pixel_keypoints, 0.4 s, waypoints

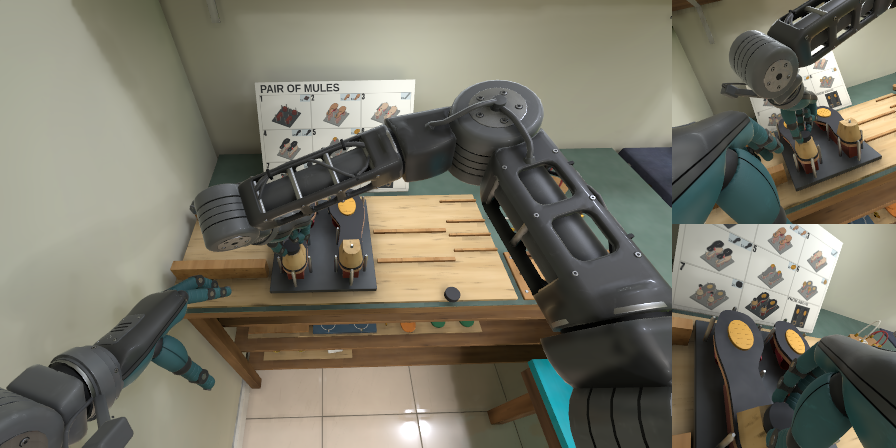R -94 39 621, 1 62 79, 60 -63 49, 25, tips 14 26 124, 24 65 125, 6 68 125, -10 43 56. L -165 149 416, 37 44 82, 2 87 -49, 96, tips 15 12 123, 21 -106 124, 4 -106 125, -13 -107 122. Head -46 50. Camera 1522, 0 -64 -77

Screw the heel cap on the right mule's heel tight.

R443468501447533511460523489t504516496i499492498m500491497r500500500 L298636500370733500385599500 E501500
